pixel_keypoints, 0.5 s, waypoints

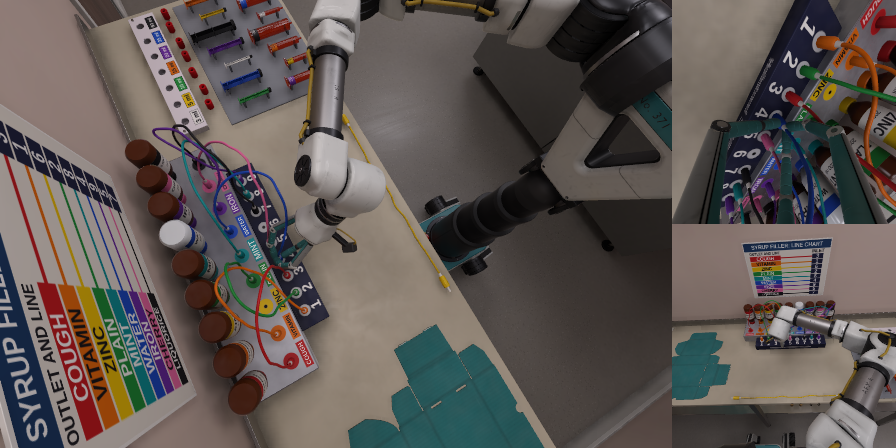R -128 74 710, -55 47 69, -68 21 -70, 6, tips 0 -12 197, 3 7 199, -4 7 199. Base. Camera 784, 7 -26 -96

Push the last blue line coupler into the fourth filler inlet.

R470511498450543504437549494t500493503i513502500m488502500 B500500500
